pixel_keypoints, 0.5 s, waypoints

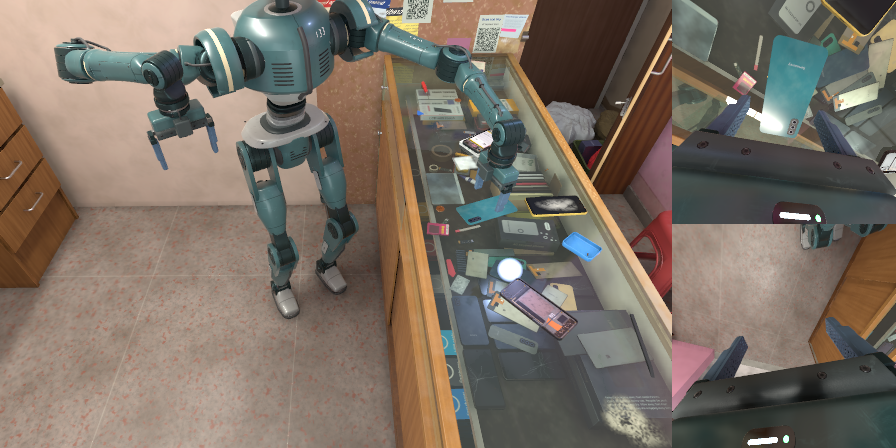R -341 -161 1027, 2 70 72, 86 -38 35, 110. L 424 -78 1224, 2 69 73, 35 68 -65, 90. Base. Camera 882, -2 -70 -72

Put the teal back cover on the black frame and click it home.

R339328500 L660424520661492519639454518 B500500500
